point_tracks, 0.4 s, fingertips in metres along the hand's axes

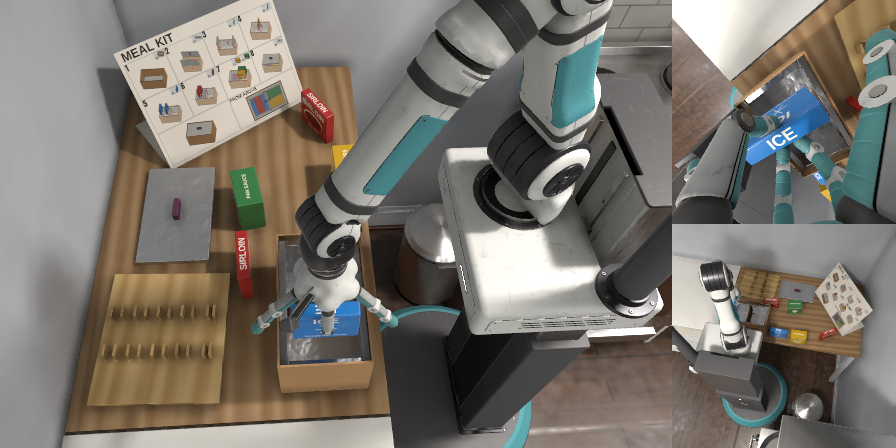R -18 140 940, -3 56 83, -7 -83 55, 24, tips 0 -22 147, 111 -36 130, 13 15 146, -12 15 146, -108 -35 134. Base. Camera 1112, 3 -56 -83
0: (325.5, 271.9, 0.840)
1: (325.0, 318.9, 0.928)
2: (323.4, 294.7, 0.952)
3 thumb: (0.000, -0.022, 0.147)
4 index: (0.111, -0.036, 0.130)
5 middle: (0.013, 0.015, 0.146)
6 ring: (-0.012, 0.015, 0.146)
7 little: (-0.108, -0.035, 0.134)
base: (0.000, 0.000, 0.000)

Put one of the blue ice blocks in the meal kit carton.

0: (326.3, 276.0, 0.875)
1: (324.4, 321.5, 0.961)
2: (323.3, 306.4, 0.979)
3 thumb: (0.000, -0.007, 0.140)
5 middle: (0.015, 0.007, 0.143)
6 ring: (-0.012, 0.004, 0.142)
7 little: (-0.108, -0.036, 0.134)
